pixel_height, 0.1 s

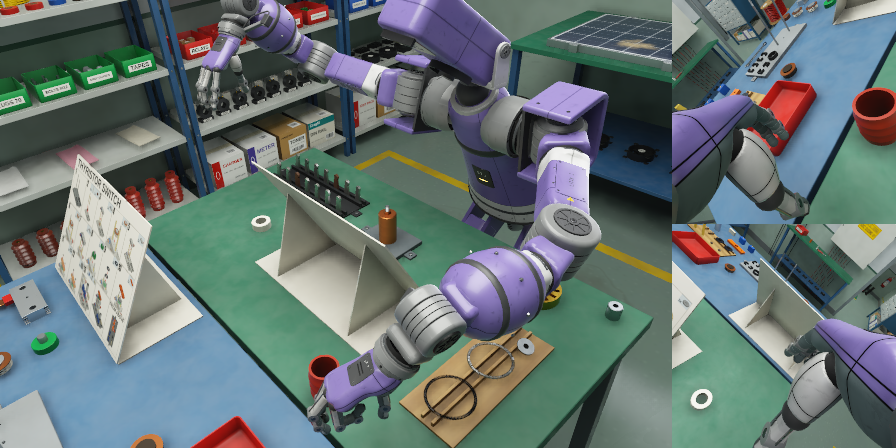R -294 457 1203, 0 100 0, -58 0 -82, 96, tips 15 -12 123, 21 106 124, 4 106 125, -13 107 122. L -22 678 459, 0 100 0, 99 0 14, 72, tips 15 -3 125, 24 -90 125, 6 -90 125, -10 -40 66. Base. Camera 794, -4 58 81, 100 7 0

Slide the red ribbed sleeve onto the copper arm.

R228095337 L340389114500525500501t500501500i500500500m500500500r500501500 B500500500
